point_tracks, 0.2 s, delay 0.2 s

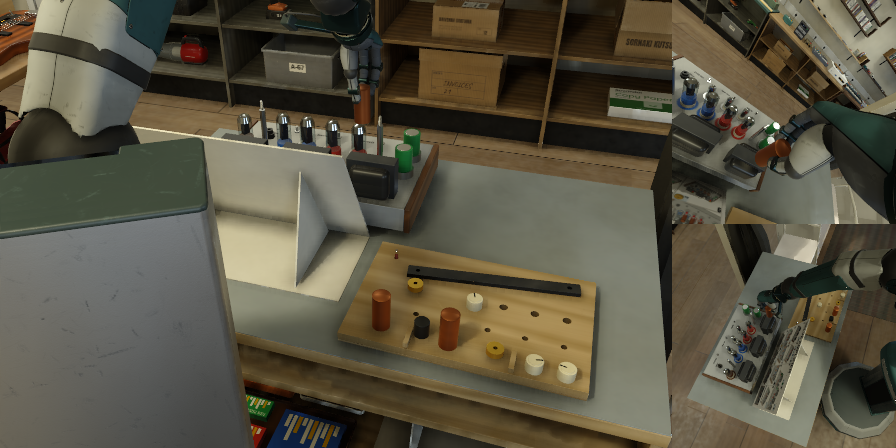R 44 -229 1130, 3 81 58, 47 -53 71, 23, tips 15 28 124, 23 66 126, 6 66 125. Base. Camera 767, -3 -81 -59
0: (360.0, 21.4, 1.060)
1: (355.0, 95.1, 1.114)
2: (366.1, 85.6, 1.145)
3: (0.015, 0.028, 0.124)
4: (0.023, 0.066, 0.126)
5: (0.006, 0.066, 0.125)
base: (0.000, 0.000, 0.000)

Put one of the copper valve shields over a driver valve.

0: (330.6, 11.7, 1.144)
1: (330.4, 79.1, 1.205)
2: (335.8, 73.2, 1.225)
3: (0.016, 0.037, 0.122)
4: (0.023, 0.061, 0.124)
5: (0.006, 0.062, 0.124)
